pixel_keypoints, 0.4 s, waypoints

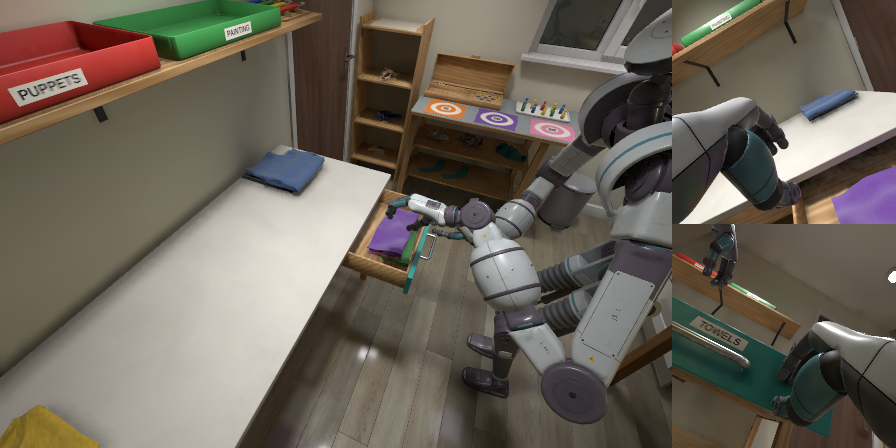R 442 13 1393, -93 -5 37, -19 -79 -58, 26, tips 21 35 153, 30 81 155, 6 81 154. L 222 -15 1062, -43 41 80, 77 63 10, 56, tips 21 -20 153, 30 -96 155, 6 -97 155. Base. Camera 1649, 4 -73 -68

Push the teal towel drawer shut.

R620501506591507509591492504t500500500i500500500m500500500 L587468500574504500555480500t500501500i500500500m500500500 B500500500
